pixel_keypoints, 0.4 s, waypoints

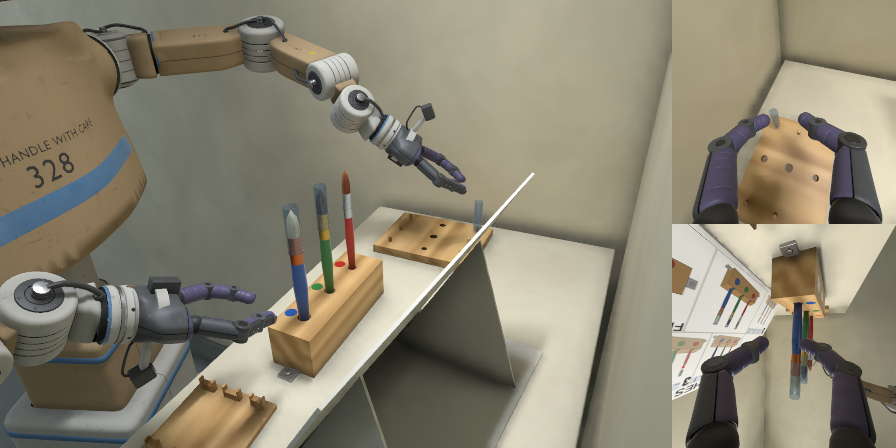R -101 104 617, 77 6 63, -57 -35 74, 36, tips 0 -26 146, 0 26 147. L 225 -78 921, 83 54 12, -18 47 -86, 32, tips 0 25 146, 0 -24 147. Base. Camera 509, -7 -88 -47

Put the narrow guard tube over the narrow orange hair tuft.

R321631500t500500500i500500500 L578403524632461526628443531t500500500i500500500
